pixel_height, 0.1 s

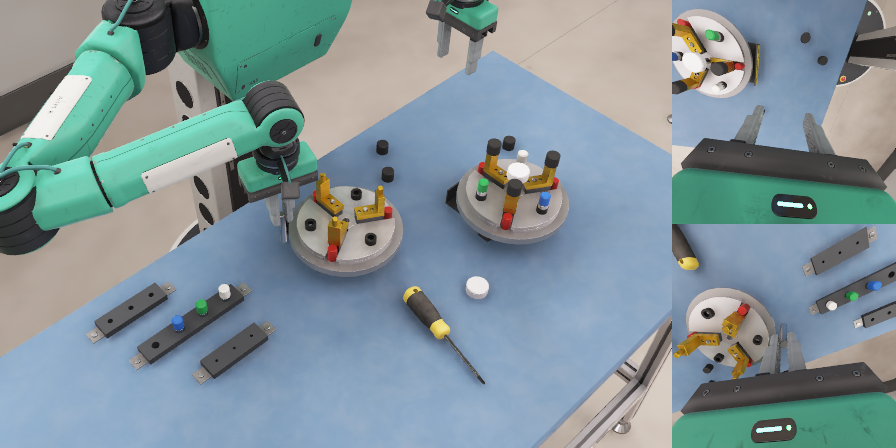R -91 946 861, 0 100 0, -90 0 -43, 11. L 209 868 1162, 0 100 -1, -66 0 75, 56. Base. Camera 1116, 0 75 66, 100 0 0

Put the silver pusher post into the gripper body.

R314194177500500499489 L456057246500500500500 B500500500
